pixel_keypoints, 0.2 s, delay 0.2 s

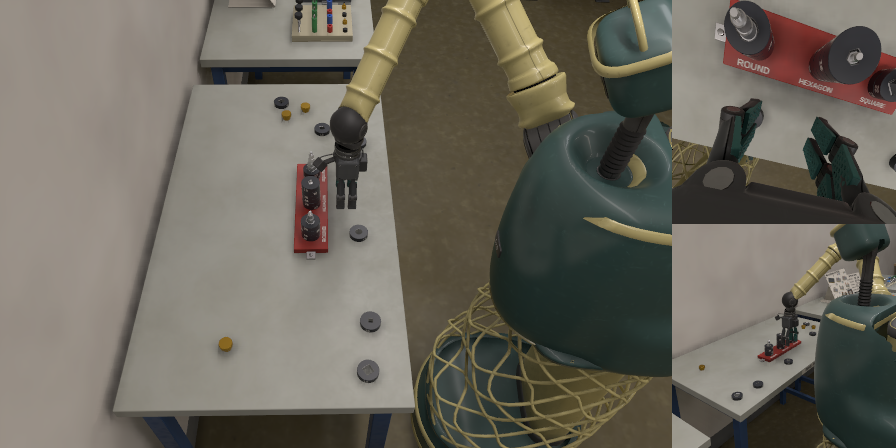R 26 -81 1427, -1 63 77, -1 -77 63, 66. Base. Camera 1153, 1 -64 -77

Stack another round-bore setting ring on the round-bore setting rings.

R524446501523512500521475500 B500500500
